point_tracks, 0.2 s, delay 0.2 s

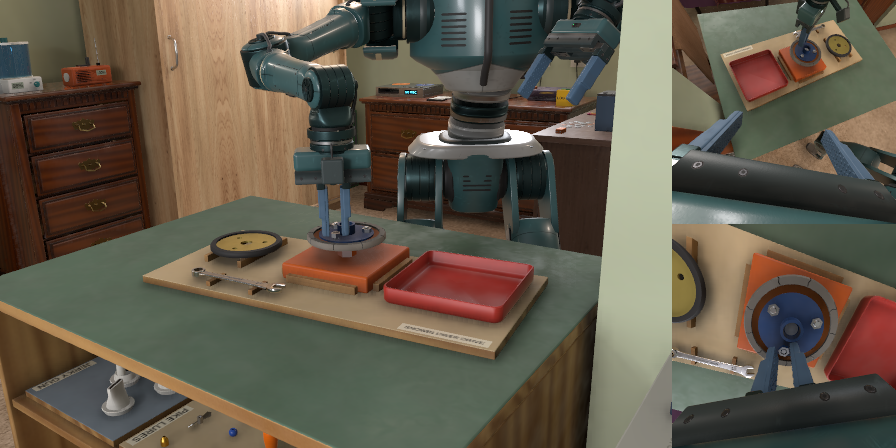R -1 4 1011, 5 95 30, 100 -4 -1, 18. L 337 -208 1052, -53 85 3, -36 -25 90, 110. Base. Camera 396, -4 -95 -30
0: (330.9, 147.8, 0.976)
1: (322.1, 226.4, 1.012)
2: (347.2, 225.3, 1.011)
10: (589.4, 26.0, 1.049)
11: (523.2, 88.3, 1.111)
12: (576.6, 94.5, 0.994)
base: (0.000, 0.000, 0.000)

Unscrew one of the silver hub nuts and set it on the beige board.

0: (330.5, 139.7, 0.972)
1: (321.7, 218.6, 1.010)
2: (346.8, 218.2, 1.006)
10: (589.3, 26.1, 1.049)
11: (523.2, 88.4, 1.111)
12: (576.6, 94.6, 0.994)
